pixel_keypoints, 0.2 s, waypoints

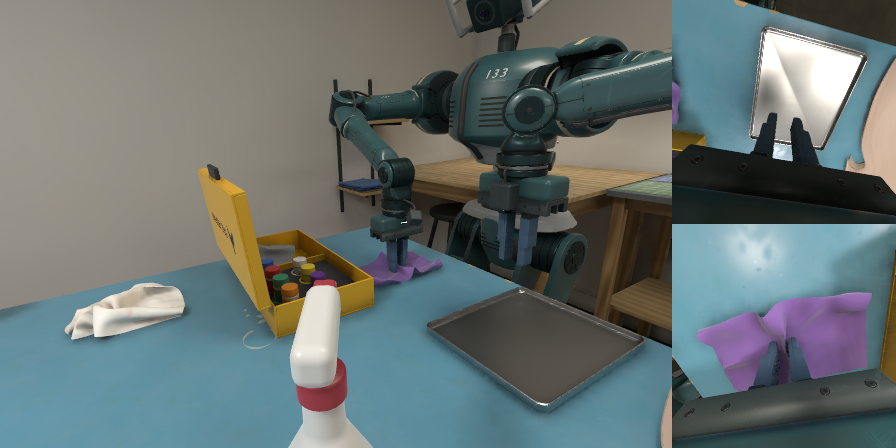R 139 93 789, 6 96 28, -88 18 -44, 14. L 272 45 531, 6 96 27, 46 22 -86, 20. Base. Camera 338, -6 -96 -29

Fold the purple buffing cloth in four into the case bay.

R559484500565557499555562503 L683427500 B499500500
